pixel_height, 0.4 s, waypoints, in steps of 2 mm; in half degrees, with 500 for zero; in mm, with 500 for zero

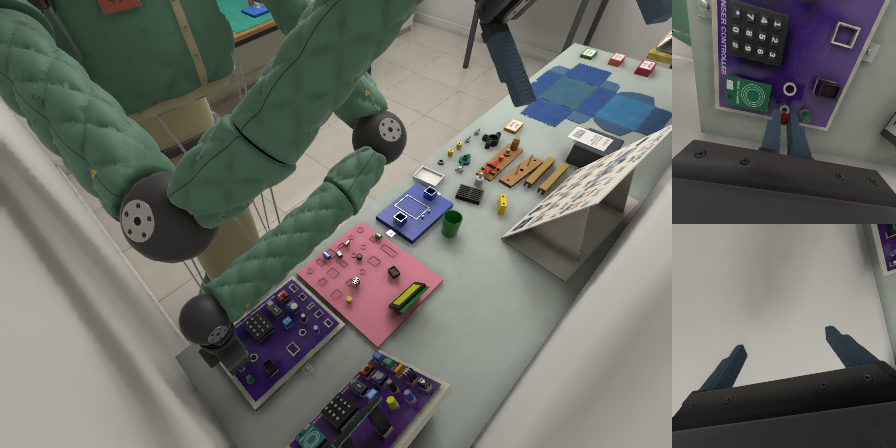R 190 157 305, 28 57 -77, -33 81 48, 110. L -266 804 300, 0 100 1, 69 0 -72, 10. Camera 1649, -5 76 65, 100 6 0

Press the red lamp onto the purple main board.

R576055746500500500500 L236363418499500500490
